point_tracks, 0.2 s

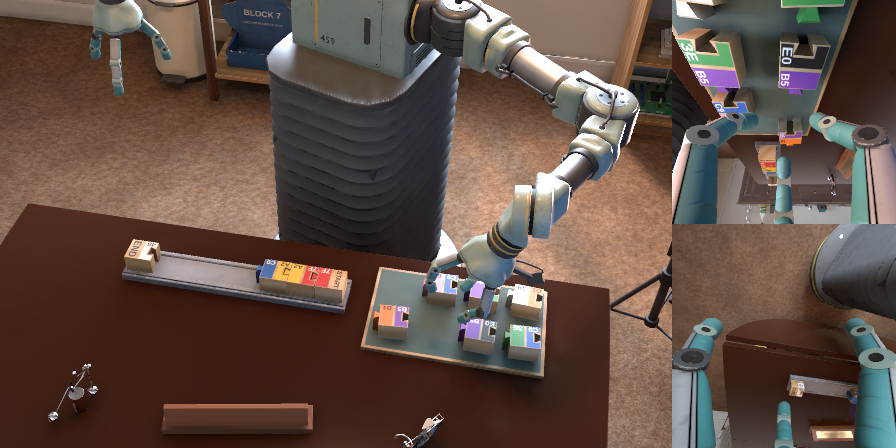R -413 -314 1731, 0 72 69, 85 36 -38, 142, tips 0 -82 147, 71 41 147, -71 41 147. L 205 124 1515, -41 61 68, 30 79 -53, 66, tips 0 41 146, 36 -21 146, -35 -20 146. Base. Camera 1238, 0 -72 -69
0: (115.1, 9.9, 1.648)
1: (94.9, 52.3, 1.762)
2: (157.7, 76.1, 1.701)
3: (0.000, -0.082, 0.147)
4: (0.071, 0.041, 0.147)
5: (-0.071, 0.041, 0.147)
10: (490.8, 254.6, 1.433)
11: (463.1, 316.2, 1.492)
12: (444.6, 274.5, 1.537)
13: (0.000, 0.041, 0.146)
14: (0.036, -0.021, 0.146)
15: (-0.035, -0.020, 0.146)
base: (0.000, 0.000, 0.000)

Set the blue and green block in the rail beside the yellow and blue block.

0: (115.1, 9.9, 1.648)
1: (94.9, 52.3, 1.762)
2: (157.7, 76.2, 1.701)
10: (542.7, 270.2, 1.419)
11: (513.8, 332.1, 1.478)
12: (493.2, 289.8, 1.523)
14: (0.036, -0.021, 0.147)
